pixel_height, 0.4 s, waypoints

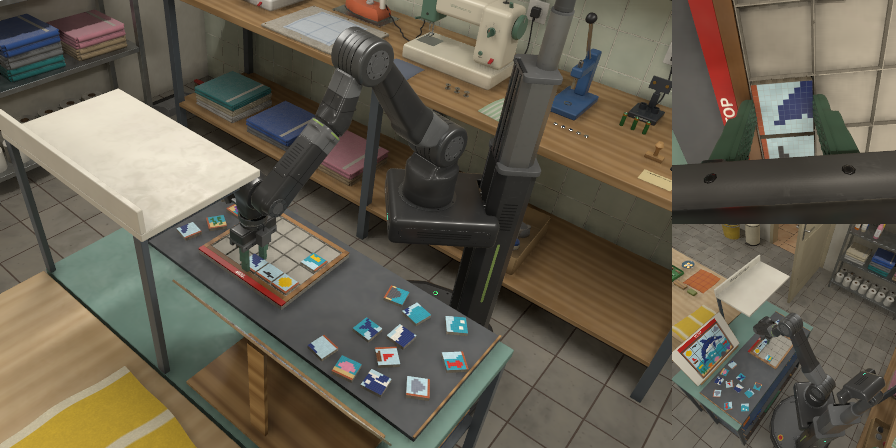R -137 1039 1115, 0 100 0, 64 0 77, 47. Base. Camera 1081, 4 63 77, 100 -6 0

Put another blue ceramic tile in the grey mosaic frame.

R253259041500500500515 B500500500
